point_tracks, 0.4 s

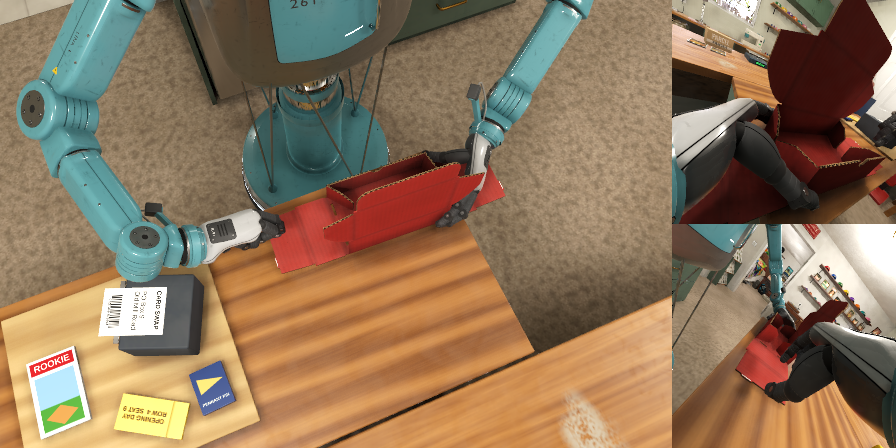R -120 22 934, 39 20 90, 86 -43 -27, 24, tips 15 19 125, 15 74 125, 6 44 74. L 169 -61 998, -88 40 25, -30 -88 38, 96, tips 16 21 118, 21 -116 119, 5 -110 124. Base. Camera 930, -1 -37 -93
0: (225.6, 221.3, 0.826)
1: (254.6, 241.0, 0.940)
2: (275.9, 230.1, 0.928)
3: (0.015, 0.019, 0.125)
4: (0.015, 0.074, 0.125)
5: (0.006, 0.044, 0.074)
10: (488.9, 161.7, 0.968)
11: (415.8, 163.5, 1.020)
12: (438.5, 217.3, 0.976)
13: (0.016, 0.021, 0.118)
14: (0.021, -0.116, 0.119)
15: (0.005, -0.110, 0.124)
base: (0.000, 0.000, 0.000)

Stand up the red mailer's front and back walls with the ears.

0: (227.4, 224.9, 0.840)
1: (257.7, 242.9, 0.953)
2: (274.6, 234.3, 0.943)
3: (0.015, 0.023, 0.124)
4: (0.015, 0.071, 0.125)
5: (0.006, 0.043, 0.073)
10: (491.8, 162.1, 0.974)
11: (417.7, 161.6, 1.014)
12: (440.9, 215.5, 0.969)
13: (0.015, 0.015, 0.119)
14: (0.021, -0.108, 0.122)
15: (0.004, -0.104, 0.125)
